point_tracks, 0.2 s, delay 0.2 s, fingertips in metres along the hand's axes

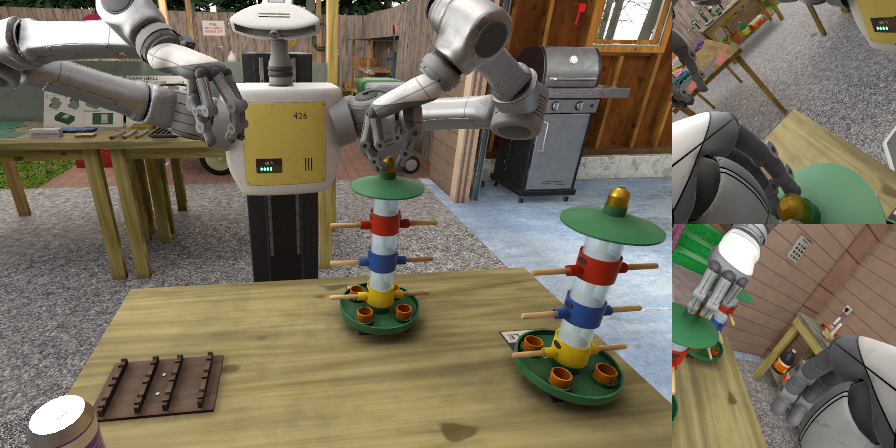R -177 -140 629, 21 94 26, 82 -2 -58, 38, tips 14 24 134, 26 78 135, 7 78 136, -11 43 71. L 92 -105 689, -2 91 41, 99 7 -12, 13, tips 16 -35 133, 26 -68 135, 6 -60 133, -11 -45 61. Base. Camera 513, 1 -91 -41
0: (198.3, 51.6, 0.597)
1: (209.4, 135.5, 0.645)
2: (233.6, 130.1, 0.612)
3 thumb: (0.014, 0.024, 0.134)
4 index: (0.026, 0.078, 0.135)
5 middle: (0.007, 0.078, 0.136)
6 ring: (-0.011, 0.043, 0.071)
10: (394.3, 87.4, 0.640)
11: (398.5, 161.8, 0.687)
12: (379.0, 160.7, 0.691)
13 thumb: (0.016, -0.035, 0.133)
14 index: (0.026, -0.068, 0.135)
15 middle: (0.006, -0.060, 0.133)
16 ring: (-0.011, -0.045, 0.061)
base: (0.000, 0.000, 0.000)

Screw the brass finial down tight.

0: (198.6, 51.1, 0.598)
1: (209.5, 134.9, 0.647)
2: (233.9, 129.4, 0.613)
4 index: (0.025, 0.078, 0.135)
10: (393.1, 86.0, 0.644)
11: (398.4, 160.0, 0.691)
12: (377.8, 159.2, 0.695)
13 thumb: (0.016, -0.034, 0.133)
14 index: (0.027, -0.070, 0.135)
15 middle: (0.006, -0.062, 0.133)
16 ring: (-0.011, -0.045, 0.062)
